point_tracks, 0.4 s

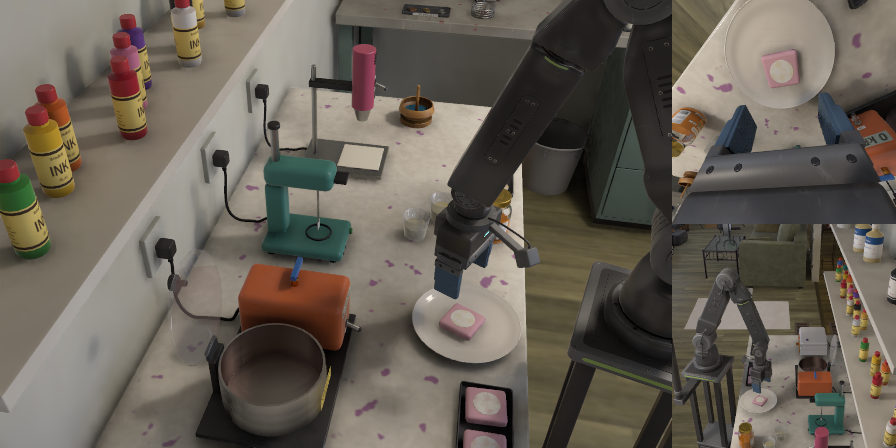R 191 72 1023, 0 78 62, -62 49 -62, 78. Camera 805, 0 -78 -62
0: (471.3, 207.1, 0.948)
1: (476.7, 253.7, 1.053)
2: (444.5, 287.9, 0.993)

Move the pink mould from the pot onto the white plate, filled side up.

done
